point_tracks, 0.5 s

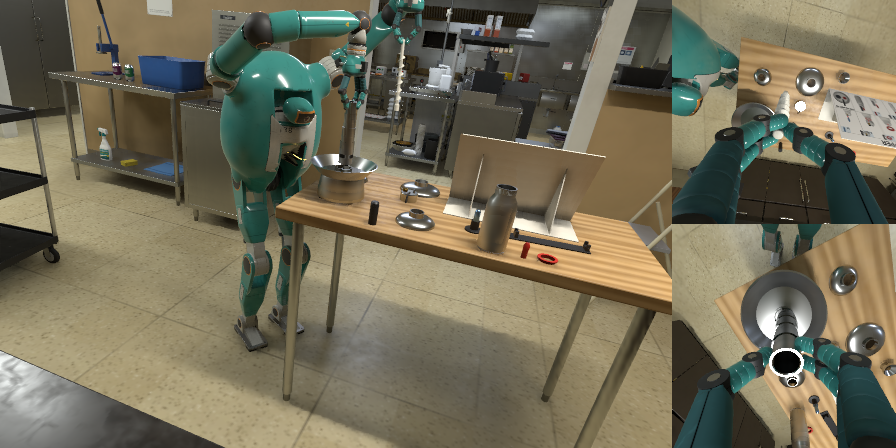R 47 -385 1353, -10 91 40, 66 -24 71, 24, tips 0 -20 146, 12 19 146, -12 22 146. L 236 -628 1440, -9 92 39, 98 16 -14, 0, tips 0 7 145, 12 -4 144, -12 -13 147. Base. Camera 1336, 10 -91 -40
0: (354.0, 63.4, 1.306)
1: (345.1, 103.3, 1.338)
2: (353.7, 102.8, 1.369)
3: (0.000, -0.020, 0.146)
4: (0.012, 0.019, 0.146)
5: (-0.012, 0.022, 0.146)
10: (409.8, 0.0, 1.393)
11: (407.0, 39.7, 1.438)
12: (401.2, 39.1, 1.441)
13: (0.000, 0.007, 0.145)
14: (0.012, -0.004, 0.144)
15: (-0.012, -0.013, 0.147)
base: (0.000, 0.000, 0.000)

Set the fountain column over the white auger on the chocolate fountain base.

0: (352.3, 65.6, 1.305)
1: (345.1, 105.4, 1.342)
2: (350.8, 105.1, 1.363)
3: (0.000, 0.003, 0.136)
4: (0.012, 0.003, 0.139)
5: (-0.012, 0.002, 0.139)
10: (409.6, -0.3, 1.393)
11: (406.9, 39.4, 1.439)
12: (401.0, 38.8, 1.441)
13: (0.000, 0.000, 0.142)
14: (0.012, -0.002, 0.144)
15: (-0.012, -0.001, 0.142)
